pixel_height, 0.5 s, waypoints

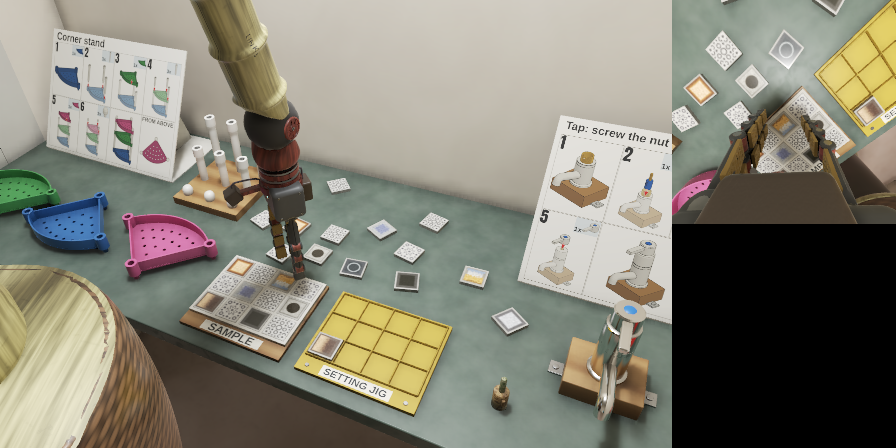R -119 704 753, 1 100 -1, 36 -1 -93, 56. Camera 773, -4 64 77, 100 6 0

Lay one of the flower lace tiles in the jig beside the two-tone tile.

R276232058501439501500
